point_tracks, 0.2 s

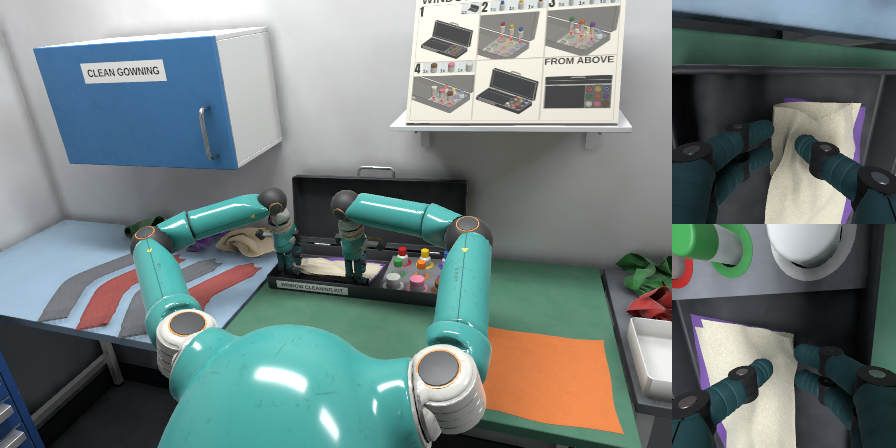R 65 129 1278, 17 73 66, -29 68 -68, 16, tips 0 -17 146, 12 16 147, -12 16 147. L -112 115 1351, 19 73 66, 29 -68 67, 16, tips 0 17 146, 12 -16 147, -12 -16 147. Base. Camera 698, -8 -91 -42
0: (352.8, 239.6, 1.199)
1: (361.4, 266.9, 1.290)
2: (357.8, 277.2, 1.266)
3: (0.000, -0.017, 0.146)
4: (0.012, 0.016, 0.147)
5: (-0.012, 0.016, 0.147)
10: (283.6, 233.5, 1.272)
11: (297.0, 259.7, 1.363)
12: (292.5, 269.3, 1.338)
13: (0.000, 0.017, 0.146)
14: (0.012, -0.016, 0.147)
15: (-0.012, -0.016, 0.147)
base: (0.000, 0.000, 0.000)

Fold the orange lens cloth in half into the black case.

0: (352.6, 239.5, 1.197)
1: (361.5, 266.0, 1.291)
2: (357.3, 278.0, 1.262)
3: (0.000, -0.020, 0.146)
4: (0.012, 0.019, 0.147)
5: (-0.012, 0.019, 0.147)
10: (283.4, 233.5, 1.270)
11: (297.3, 258.9, 1.363)
12: (291.9, 270.3, 1.334)
13: (0.000, 0.021, 0.146)
14: (0.012, -0.019, 0.147)
15: (-0.012, -0.019, 0.147)
